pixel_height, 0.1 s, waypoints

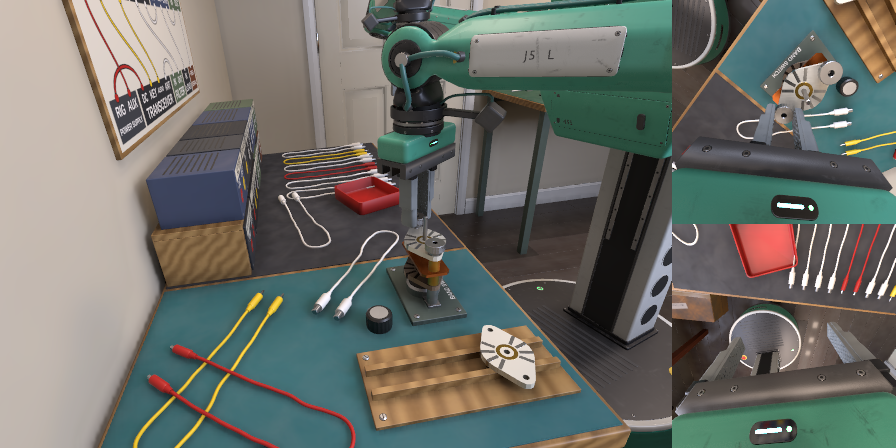R 153 140 872, 0 100 0, -43 0 90, 110. L 98 247 498, 1 100 0, -73 1 -69, 23. Base. Camera 359, -3 46 89, 100 7 0

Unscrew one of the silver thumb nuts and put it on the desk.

R410092219500500500500 L415213113500569500510 B500499500
